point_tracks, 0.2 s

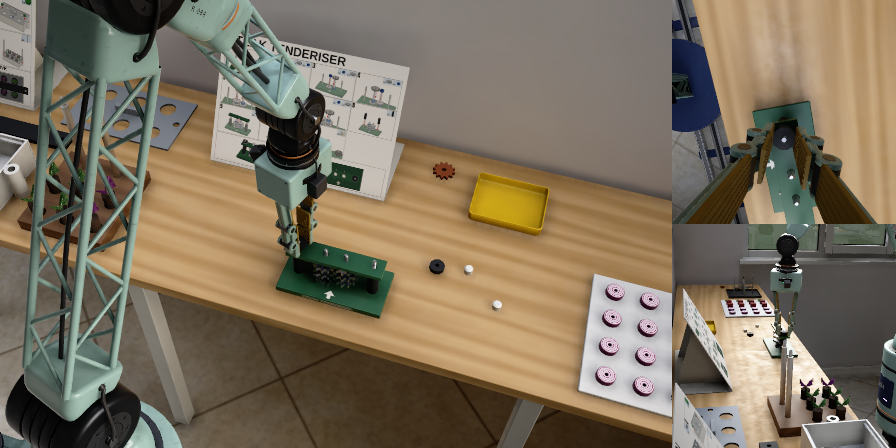R -74 29 1462, 0 64 77, 60 -62 51, 28. Base. Camera 1265, 1 -64 -77
0: (294.9, 197.1, 1.369)
1: (289.5, 245.8, 1.449)
2: (304.9, 230.2, 1.474)
base: (0.000, 0.000, 0.000)

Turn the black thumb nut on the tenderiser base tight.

0: (295.0, 197.0, 1.369)
1: (293.5, 241.0, 1.457)
2: (300.5, 234.2, 1.468)
